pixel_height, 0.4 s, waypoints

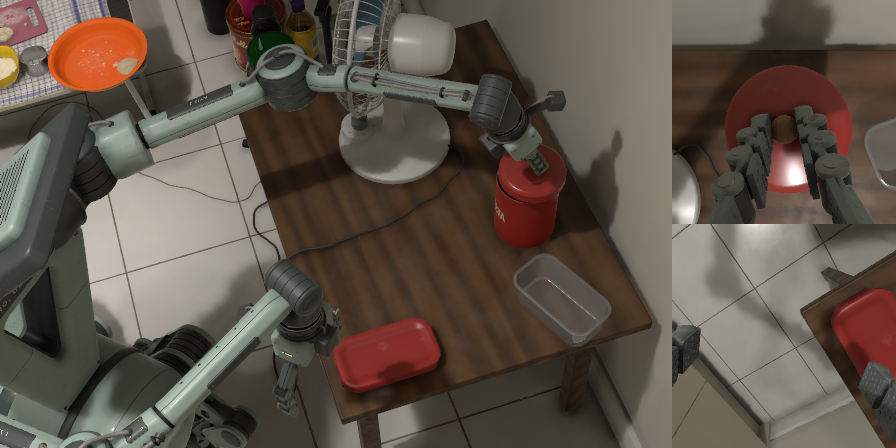R -156 1460 764, 0 100 0, 47 0 88, 116. L 201 1443 1133, 33 91 27, 51 7 -86, 19. Camera 1652, -7 81 58, 100 8 0

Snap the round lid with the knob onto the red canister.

R312375192 L531160193501500501481
